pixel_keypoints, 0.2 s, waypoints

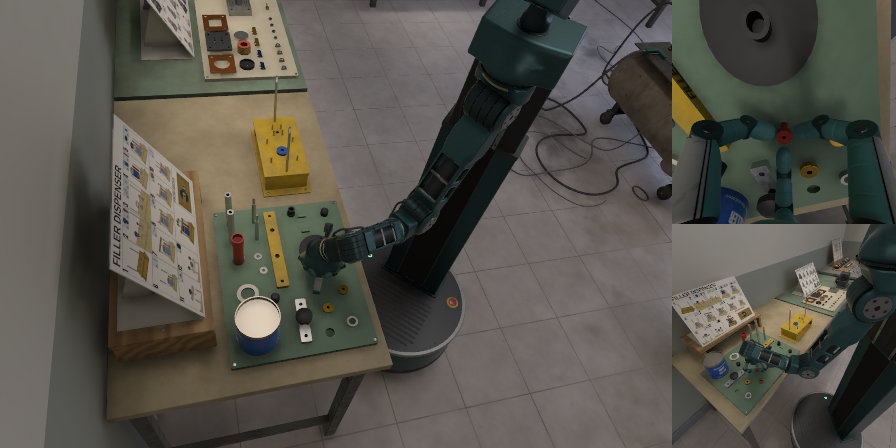R -48 151 1359, -13 59 80, 78 55 -29, 26, tips 0 -20 137, 18 11 136, -19 11 136. Base. Camera 1974, 13 -59 -80

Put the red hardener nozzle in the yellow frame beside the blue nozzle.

R486545500476574499487587501t500503500i496498500m504498500
